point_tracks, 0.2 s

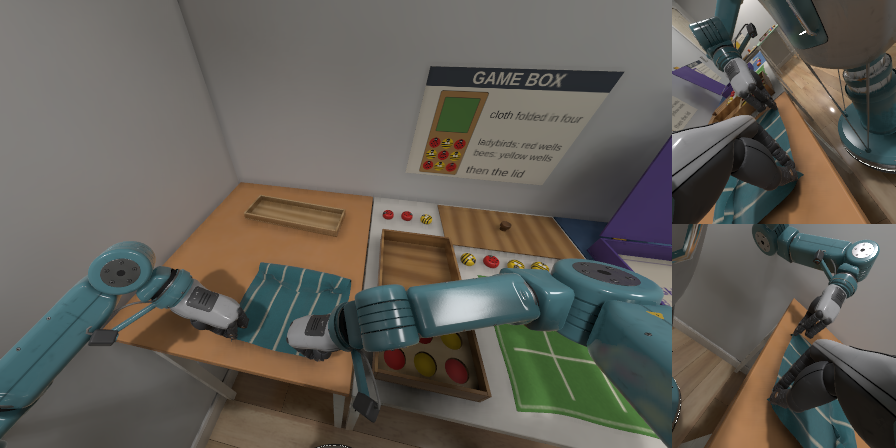R -43 246 423, 0 74 68, -95 -22 24, 0, tips 15 39 125, 17 51 126, 6 43 71. L -210 221 451, 0 74 68, -100 -4 5, 0, tips 14 -38 125, 17 -50 125, 6 -43 71. Base. Head 5 43. Camera 498, 0 -74 -68
0: (306.7, 326.3, 0.342)
1: (317.0, 355.1, 0.421)
2: (307.2, 351.3, 0.426)
3: (0.015, 0.039, 0.125)
4: (0.017, 0.051, 0.126)
5: (0.006, 0.043, 0.071)
10: (207.4, 303.3, 0.369)
11: (225.6, 332.3, 0.451)
12: (235.3, 333.0, 0.450)
13: (0.014, -0.038, 0.125)
14: (0.017, -0.050, 0.125)
15: (0.006, -0.043, 0.071)
base: (0.000, 0.000, 0.000)
head: (0.083, 0.742)

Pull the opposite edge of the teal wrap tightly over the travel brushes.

0: (306.3, 325.7, 0.341)
1: (316.8, 354.8, 0.420)
2: (307.0, 351.1, 0.424)
3: (0.016, 0.052, 0.121)
4: (0.019, 0.039, 0.121)
5: (0.006, 0.043, 0.068)
10: (206.7, 303.0, 0.369)
11: (225.1, 332.3, 0.450)
12: (234.8, 332.9, 0.449)
13: (0.016, -0.050, 0.121)
14: (0.018, -0.038, 0.120)
15: (0.006, -0.043, 0.068)
head: (0.084, 0.742)
